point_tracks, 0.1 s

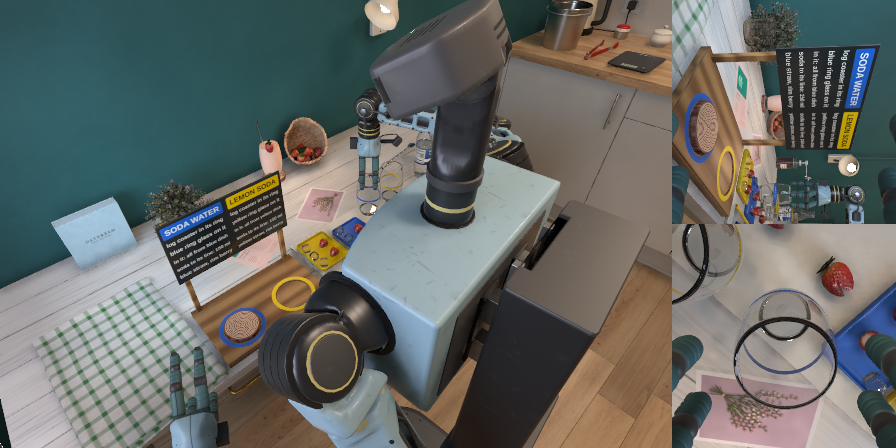R 97 -145 1200, 4 76 65, -6 65 -75, 88, tips 19 -52 131, 19 52 131, -19 53 131, -19 -52 131. L -245 273 703, -28 -56 78, -1 -81 -59, 112, tips 19 66 131, 19 -66 131, -19 -66 131, -19 66 131. Base. Camera 823, -4 -76 -65
0: (368.1, 137.9, 1.121)
1: (367.7, 164.1, 1.240)
2: (367.7, 184.7, 1.159)
3: (0.019, -0.052, 0.131)
4: (0.019, 0.052, 0.131)
5: (-0.019, 0.053, 0.131)
6: (-0.019, -0.052, 0.131)
10: (195.4, 448.8, 0.610)
11: (185.7, 356.9, 0.664)
12: (202.0, 400.7, 0.742)
13: (0.019, 0.066, 0.131)
14: (0.019, -0.066, 0.131)
15: (-0.019, -0.066, 0.131)
16: (-0.019, 0.066, 0.131)
base: (0.000, 0.000, 0.000)

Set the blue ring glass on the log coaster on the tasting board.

0: (368.5, 147.0, 1.139)
1: (367.8, 171.8, 1.258)
2: (367.8, 192.7, 1.177)
4: (0.019, 0.053, 0.131)
6: (-0.019, -0.053, 0.131)
10: (195.5, 448.6, 0.611)
11: (185.7, 356.7, 0.665)
12: (202.0, 400.5, 0.742)
